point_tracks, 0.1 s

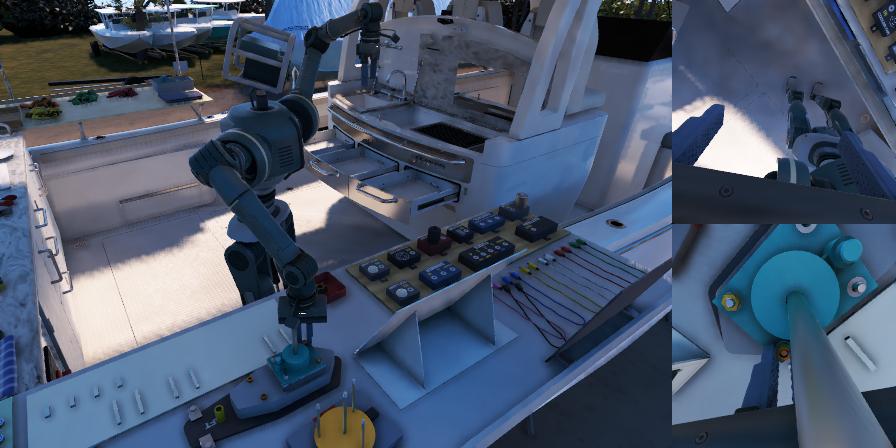R -76 280 1051, 1 86 51, -100 3 -3, 13. L 116 -512 1524, 0 86 51, -31 48 -82, 110. Base. Camera 865, 0 -86 -51
0: (301.3, 300.4, 0.990)
1: (310.2, 338.2, 1.052)
2: (296.8, 338.6, 1.051)
10: (369.3, 40.9, 1.464)
11: (363.3, 81.5, 1.471)
12: (372.4, 73.9, 1.578)
base: (0.000, 0.000, 0.000)

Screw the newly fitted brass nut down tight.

0: (300.9, 300.5, 0.991)
1: (308.4, 340.5, 1.047)
2: (297.8, 336.8, 1.057)
10: (369.3, 41.0, 1.464)
11: (363.3, 81.6, 1.471)
12: (372.4, 73.9, 1.578)
